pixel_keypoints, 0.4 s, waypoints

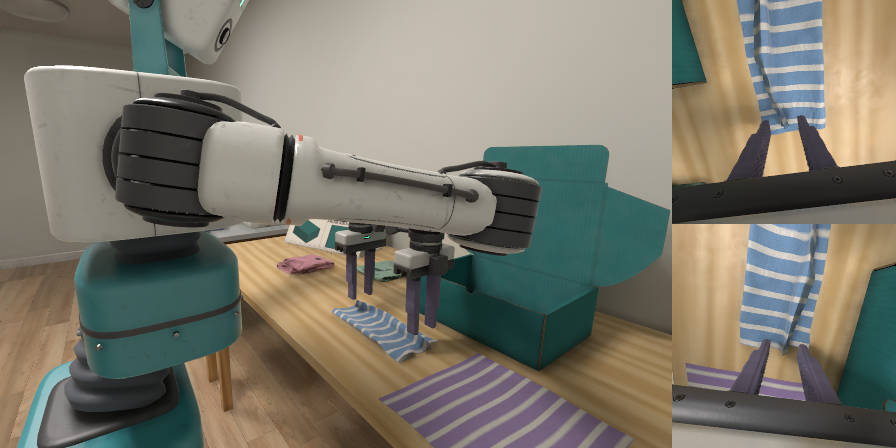R 181 211 721, 0 98 19, 83 -11 54, 42. L 64 177 896, 0 98 20, -83 11 -54, 41. Base. Camera 405, 0 -98 -20

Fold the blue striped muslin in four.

R587585509575670512592659506 L525547508516616510532609505 B500500500
